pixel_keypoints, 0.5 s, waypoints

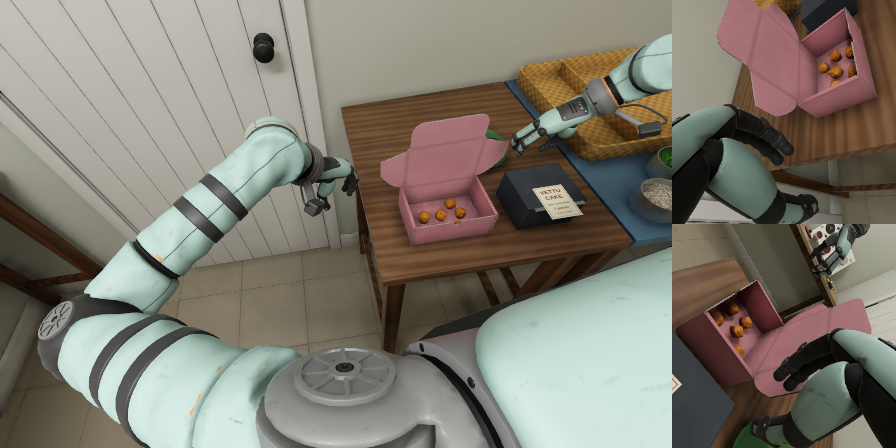R 385 -148 646, -4 39 92, -99 9 -8, 36, tips 12 15 104, 17 64 106, 3 64 105. L 3 -49 613, 4 54 84, -74 58 -35, 40, tips 12 -13 104, 18 -65 105, 4 -66 105. Base. Camera 614, -9 -59 -80

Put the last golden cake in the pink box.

R708284626685348605663350605t500500500i500500500m500500500 L498389502t501501501i500500500m500501500 B500500500
